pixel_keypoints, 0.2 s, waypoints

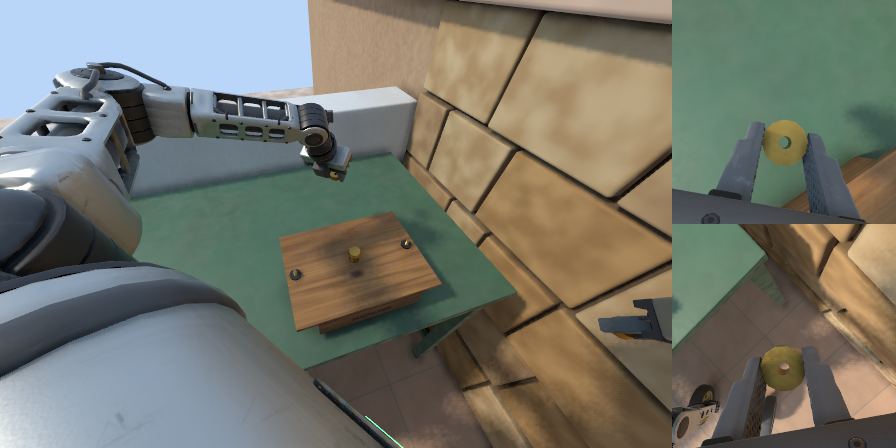R 445 161 345, 7 41 91, 97 18 -16, 29. L -2 -136 625, 21 25 95, 91 31 -28, 31. Base. Head 34 48. Camera 547, 0 -67 -74

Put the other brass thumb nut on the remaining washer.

R885654503777650496792655509 L487389500504428502491423498 B484499565
